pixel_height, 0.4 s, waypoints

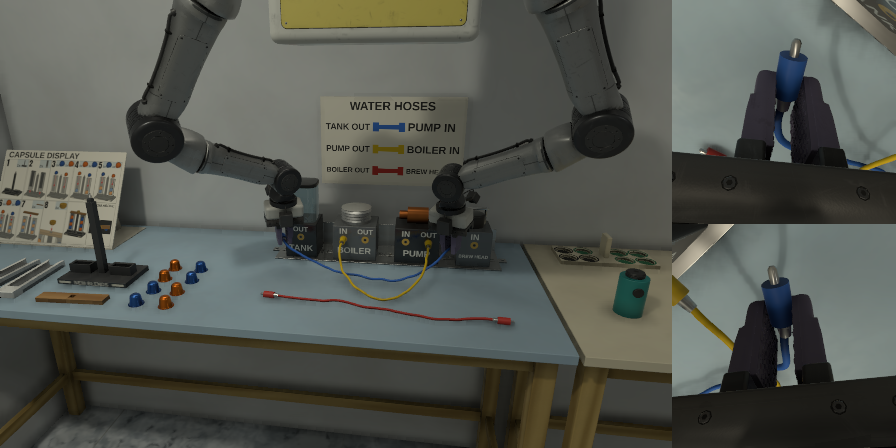R 283 456 1111, 11 98 15, 81 0 -58, 15. L -141 456 1180, -5 98 19, 97 0 26, 15. Base. Camera 549, 0 34 94, 100 1 0

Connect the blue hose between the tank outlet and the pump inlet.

R427243098500447501485 L271234099500547500486 B500500500
